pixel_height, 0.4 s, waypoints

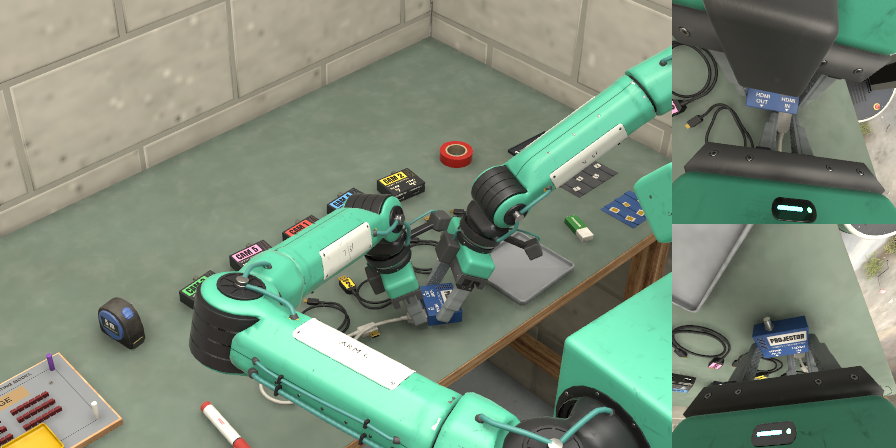R 143 1181 1292, -41 91 -5, 15 1 -99, 69. L 105 1186 1266, 34 94 6, 17 0 -99, 19. Camera 1209, -1 62 78, 100 2 0

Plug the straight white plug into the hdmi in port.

R436297027500500501490 L418310022501501497482
